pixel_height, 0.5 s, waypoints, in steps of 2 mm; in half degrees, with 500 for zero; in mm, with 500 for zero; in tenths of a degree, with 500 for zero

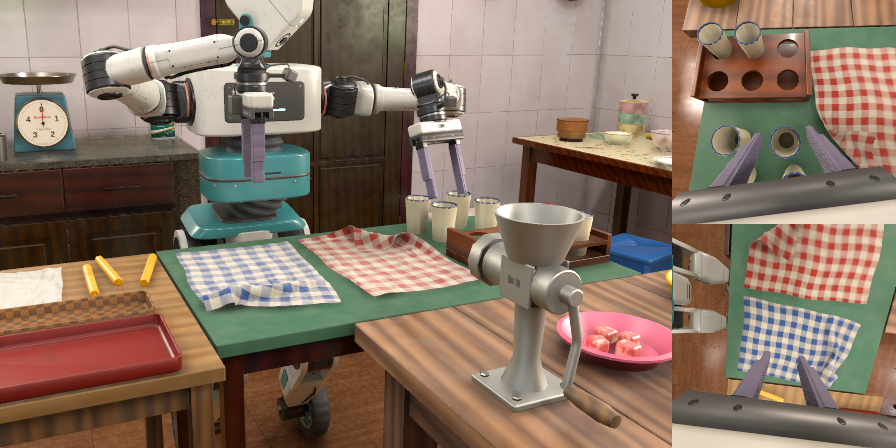R -164 278 1392, 0 100 0, 39 0 -92, 50. L 266 358 1608, 20 93 -30, -84 0 -55, 81. Base. Camera 1240, 0 26 96, 100 -1 0

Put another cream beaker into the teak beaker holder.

R253173481 L445212415 B500500500
